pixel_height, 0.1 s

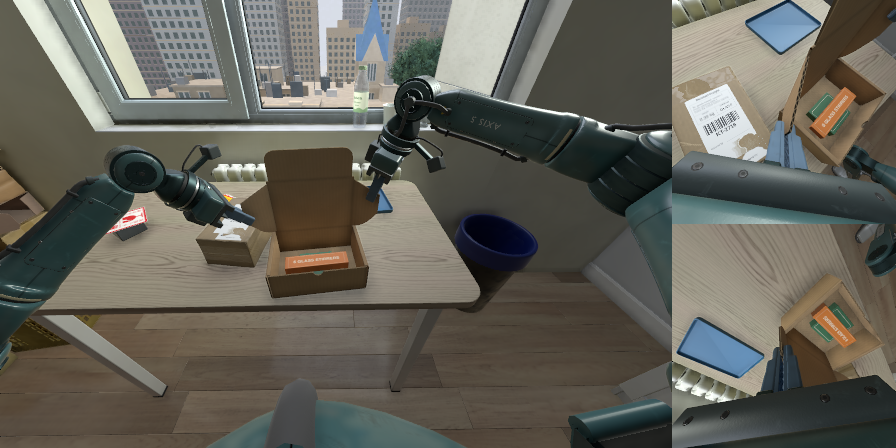R 84 262 448, -24 96 15, -45 3 -90, 2. L -200 299 405, 47 76 44, 66 3 -75, 2. Base. Head -8 38. Camera 448, 0 61 79, 100 0 0

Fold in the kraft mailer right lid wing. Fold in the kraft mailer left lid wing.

R370196184501518501498 L248220148501482499498 B500500500
